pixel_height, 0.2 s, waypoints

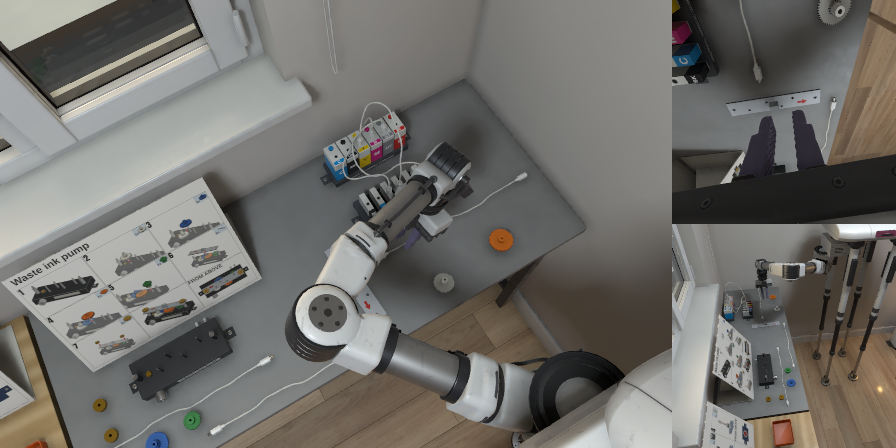R 53 1081 408, -29 93 -22, 60 0 -80, 19. Base. Camera 1245, -7 92 38, 100 8 0

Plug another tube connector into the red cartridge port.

R403234085485512523499 B500500500
